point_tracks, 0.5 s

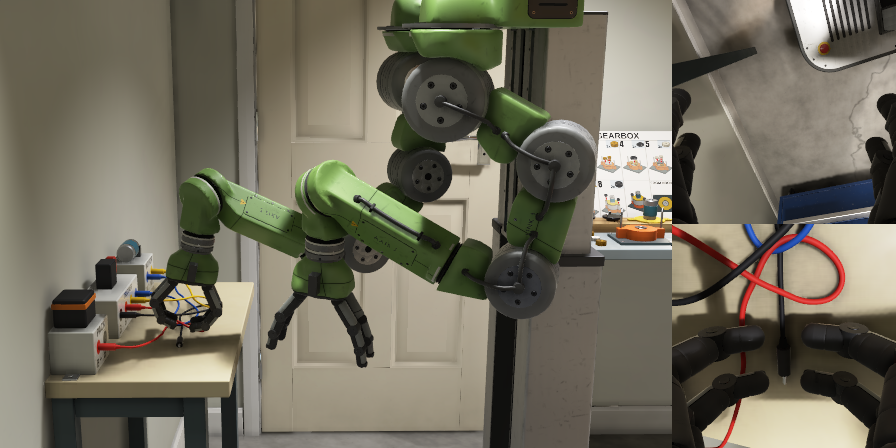R -281 190 1531, -20 96 18, 97 17 16, 22, tips 18 -19 131, 18 19 130, -18 19 131, -18 -19 131. L -25 190 1308, -5 95 30, 95 14 -29, 126, tips 18 74 147, 18 -74 147, -18 -74 147, -18 74 147. Base. Camera 550, 1 -98 -22
0: (192.5, 264.3, 1.510)
1: (170.0, 325.2, 1.528)
2: (193.2, 328.6, 1.534)
3: (0.018, -0.019, 0.131)
4: (0.018, 0.019, 0.130)
5: (-0.018, 0.019, 0.131)
6: (-0.018, -0.019, 0.131)
10: (322.4, 273.1, 1.272)
11: (363.8, 353.3, 1.287)
12: (276.0, 336.2, 1.330)
13: (0.018, 0.074, 0.147)
14: (0.018, -0.074, 0.147)
15: (-0.018, -0.074, 0.147)
16: (-0.018, 0.074, 0.147)
base: (0.000, 0.000, 0.000)

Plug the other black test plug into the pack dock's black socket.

0: (185.8, 277.0, 1.512)
1: (171.1, 338.8, 1.534)
2: (188.9, 340.2, 1.539)
3: (0.018, -0.014, 0.131)
4: (0.018, 0.014, 0.130)
5: (-0.018, 0.014, 0.131)
6: (-0.018, -0.014, 0.131)
10: (322.5, 273.0, 1.272)
11: (363.9, 353.2, 1.287)
12: (276.1, 336.2, 1.330)
